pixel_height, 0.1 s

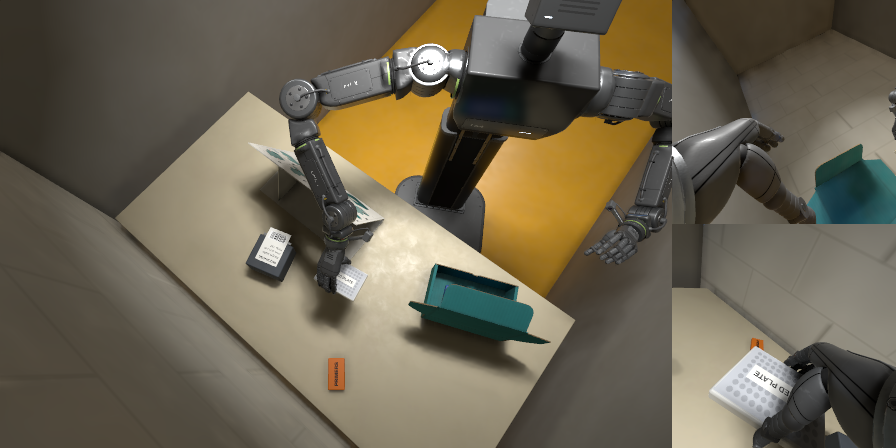R -49 1070 238, 18 97 -18, -48 -7 -87, 81, tips 12 -8 104, 17 87 105, 3 86 106, -11 86 103, -23 89 85. L 597 985 272, -81 34 -48, 23 93 28, 81, tips 12 10 103, 18 -88 105, 3 -89 106, -10 -90 103, -24 -88 86. Base. Camera 1264, -5 94 35, 100 6 0

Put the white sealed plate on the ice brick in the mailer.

R339275193500500500487t499544499i500474503m500485500r501490501l500499500 L593252279500500500500t500500500i500499499m500501500r500500500l500500500 B500523505
